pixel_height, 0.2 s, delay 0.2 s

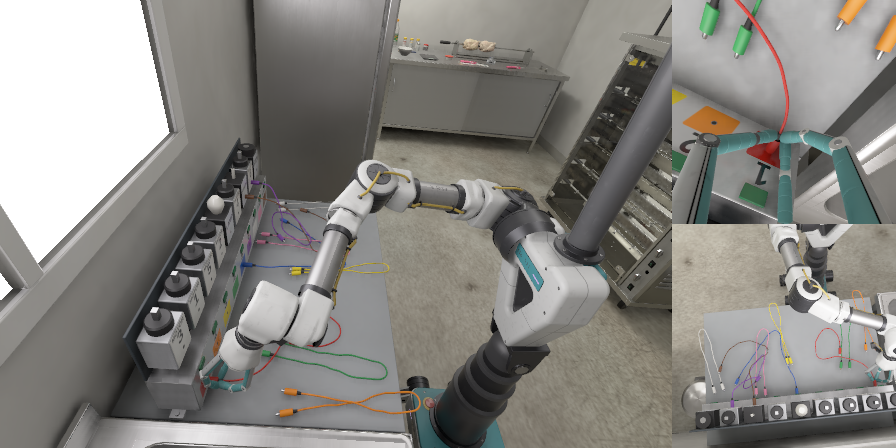R -184 735 359, -39 92 1, -6 -1 -100, 3, tips 0 -16 198, 4 -2 198, -1 3 199. Base. Camera 781, 6 61 79, 100 -9 0

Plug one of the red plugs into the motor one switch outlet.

R219382046500499501501t500505499i491499497m508493497 B500500500
